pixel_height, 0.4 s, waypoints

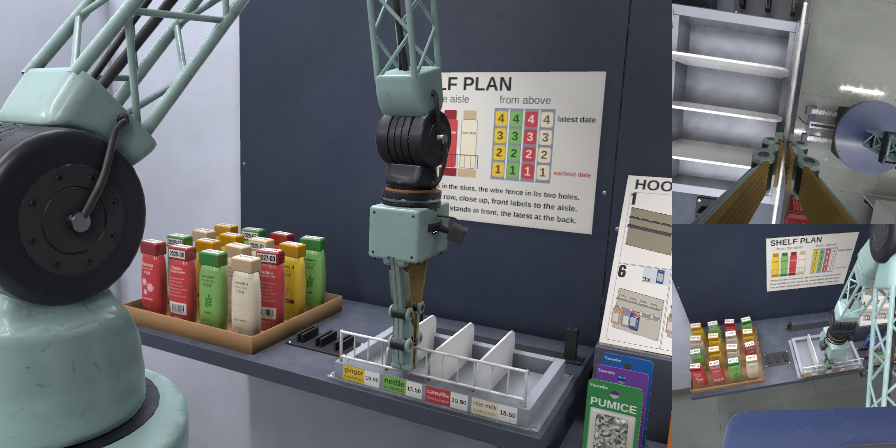R 115 388 988, 0 100 0, -51 0 -86, 3. Base. Camera 453, 0 18 98, 100 -2 0

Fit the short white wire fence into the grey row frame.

R404358057500500500497 B500500500
